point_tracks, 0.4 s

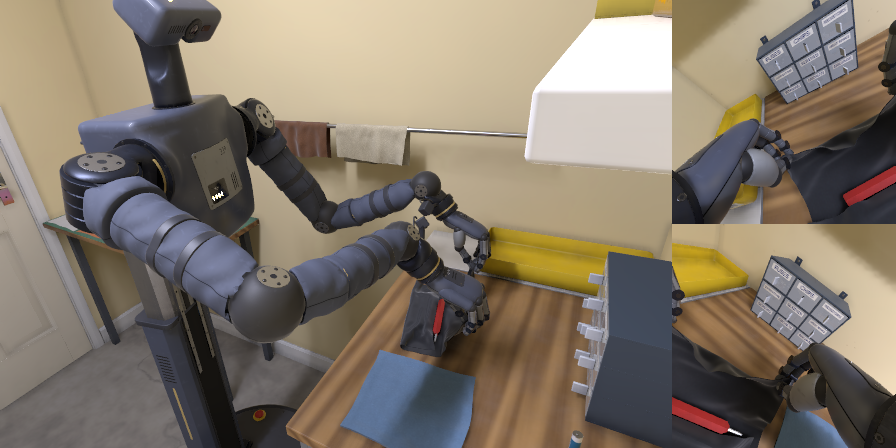R 257 188 795, 20 84 51, 92 2 -40, 0, tips 16 48 121, 22 57 125, 4 56 124, -12 52 122, -28 54 109. L 327 100 966, 11 95 30, -92 -2 40, 0, tips 19 -50 120, 24 -60 126, 4 -51 122, -12 -53 122, -27 -54 109. Base. Camera 768, -8 -89 -44
0: (461.6, 270.7, 0.734)
1: (458.9, 317.0, 0.799)
2: (469.4, 318.2, 0.791)
3: (0.016, 0.048, 0.121)
4: (0.022, 0.057, 0.125)
5: (0.004, 0.056, 0.124)
6: (-0.012, 0.052, 0.122)
7: (-0.028, 0.054, 0.109)
10: (469.9, 217.2, 0.930)
11: (466.0, 264.2, 0.970)
12: (474.7, 264.7, 0.962)
13: (0.019, -0.050, 0.120)
14: (0.024, -0.060, 0.126)
15: (0.004, -0.051, 0.122)
16: (-0.012, -0.053, 0.122)
17: (-0.027, -0.054, 0.109)
base: (0.000, 0.000, 0.000)

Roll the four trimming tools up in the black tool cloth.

0: (438.4, 265.4, 0.746)
1: (442.7, 312.4, 0.807)
2: (452.9, 312.9, 0.798)
3: (0.019, 0.070, 0.108)
4: (0.020, 0.040, 0.117)
5: (0.005, 0.049, 0.121)
7: (-0.027, 0.054, 0.109)
10: (452.7, 212.8, 0.942)
11: (453.5, 259.8, 0.978)
12: (462.0, 259.7, 0.970)
13: (0.020, -0.070, 0.108)
14: (0.020, -0.040, 0.117)
15: (0.004, -0.049, 0.121)
16: (-0.012, -0.052, 0.122)
17: (-0.027, -0.055, 0.109)
